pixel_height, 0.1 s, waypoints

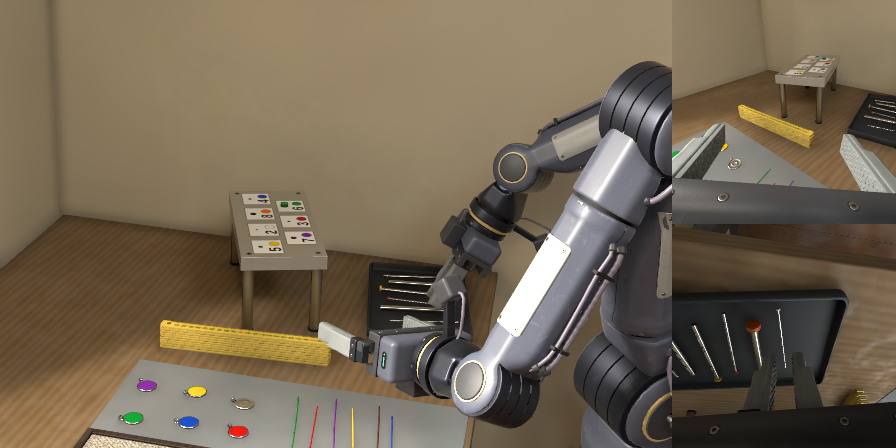R 187 711 1448, -45 89 -1, 3 0 -100, 15. L 76 620 1163, -53 17 83, 85 15 51, 110. Camera 760, 2 39 92, 100 -6 0

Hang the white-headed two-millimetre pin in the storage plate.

R437300040500500500500 L370328140500500500500
